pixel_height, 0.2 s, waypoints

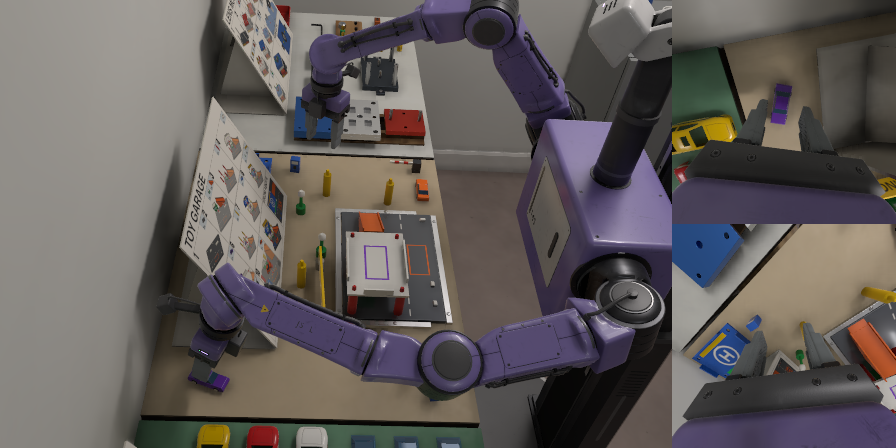R 25 935 1248, 0 100 0, 87 0 -49, 52. L -161 997 684, -22 97 10, 35 -1 94, 45. Base. Camera 1058, 4 69 72, 100 -6 0

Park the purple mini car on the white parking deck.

R322136124499499500500 L206363051500500502500 B500500500
